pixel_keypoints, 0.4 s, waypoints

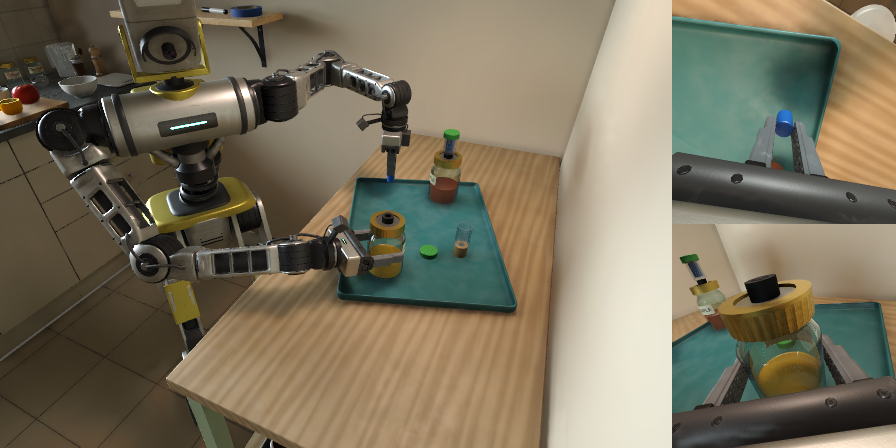R 111 47 878, 92 -9 38, 37 53 -76, 78. L 155 -154 1135, 2 82 58, 24 -56 79, 20. Base. Camera 616, -2 -82 -58

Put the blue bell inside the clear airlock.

R499540500541514496560549505 L589365375586429381584437385 B500500500
